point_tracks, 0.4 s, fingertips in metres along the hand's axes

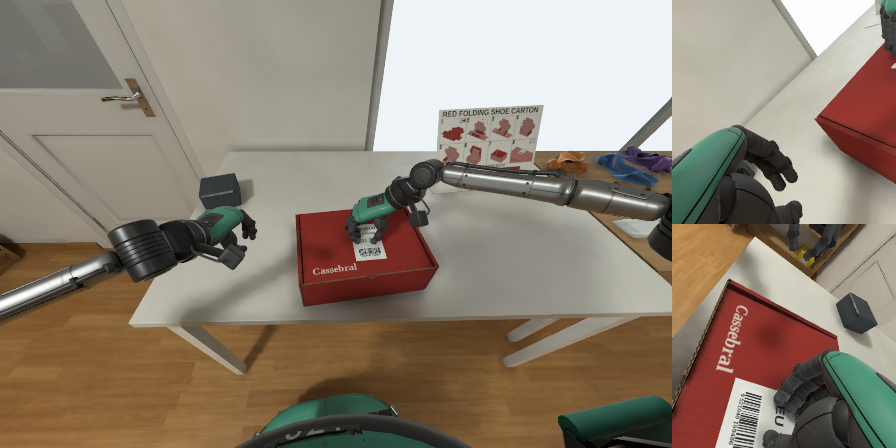R 74 38 578, 3 69 73, -99 -10 13, 25, tips 15 26 125, 21 66 125, 4 66 124, -13 68 121, -27 70 110. L -202 39 509, 4 48 88, -19 87 -46, 16, tips 15 -31 124, 24 -62 125, 6 -62 125, -10 -40 66, -22 -39 60. Base. Head -9 43. Camera 1352, 1 -69 -73
0: (368.1, 202.4, 0.491)
1: (373.3, 239.0, 0.575)
2: (355.5, 237.0, 0.581)
3 thumb: (0.015, 0.026, 0.125)
4 index: (0.021, 0.066, 0.125)
5 middle: (0.004, 0.066, 0.124)
6 ring: (-0.013, 0.068, 0.121)
7 little: (-0.027, 0.070, 0.110)
10: (218.2, 212.6, 0.403)
11: (241.4, 247.7, 0.500)
12: (247.4, 233.2, 0.517)
13 thumb: (0.015, -0.031, 0.124)
14 index: (0.024, -0.062, 0.125)
15 middle: (0.006, -0.062, 0.125)
16 ring: (-0.010, -0.040, 0.066)
17 little: (-0.022, -0.039, 0.060)
base: (0.000, 0.000, 0.000)
head: (-0.153, 0.743)

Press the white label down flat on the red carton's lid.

0: (371.3, 205.1, 0.499)
1: (377.4, 241.0, 0.582)
2: (358.4, 239.1, 0.589)
4 index: (0.021, 0.069, 0.126)
5 middle: (0.004, 0.070, 0.127)
10: (218.8, 212.1, 0.404)
11: (241.8, 247.4, 0.501)
12: (247.8, 232.9, 0.518)
